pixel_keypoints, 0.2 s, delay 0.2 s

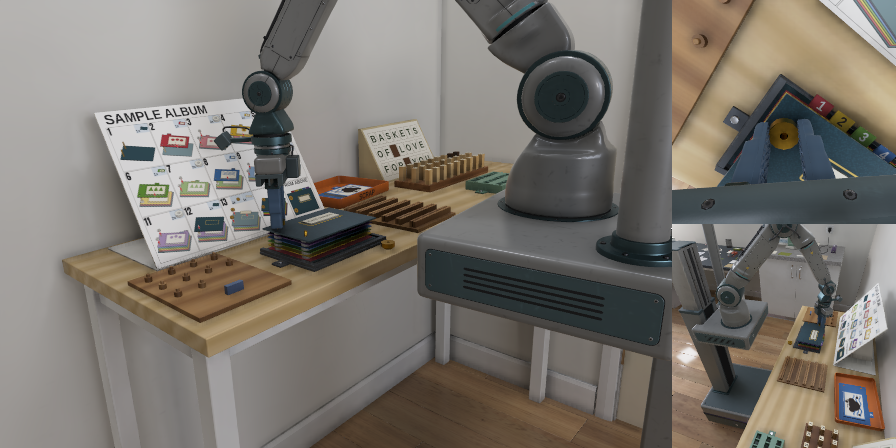R -105 -9 977, 4 96 29, 5 -29 95, 23. Base. Camera 338, -4 -96 -29

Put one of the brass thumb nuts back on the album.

R436394498436494515446491482 B500500500
